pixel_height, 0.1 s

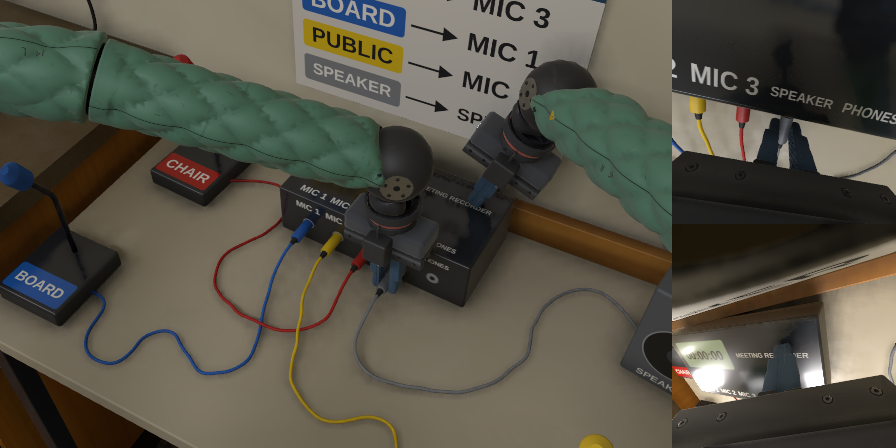R 194 732 749, -30 94 18, 80 35 -49, 0. L 65 791 648, 0 100 0, 85 0 -52, 13. Camera 832, 0 72 69, 100 0 0

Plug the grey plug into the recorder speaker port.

R476201087500500500501 L391272041500500500487
